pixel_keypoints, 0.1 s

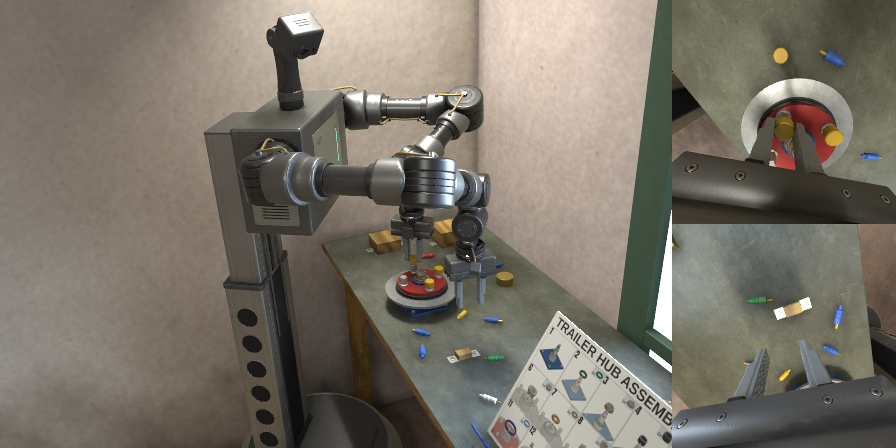R 320 182 1498, 9 90 42, -98 15 -12, 40. L 219 93 1762, 9 90 43, 91 10 -40, 24. Base. Camera 971, -9 -90 -43

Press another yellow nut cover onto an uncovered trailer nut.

R632546500644609500620615500 L574492500581551501570548499
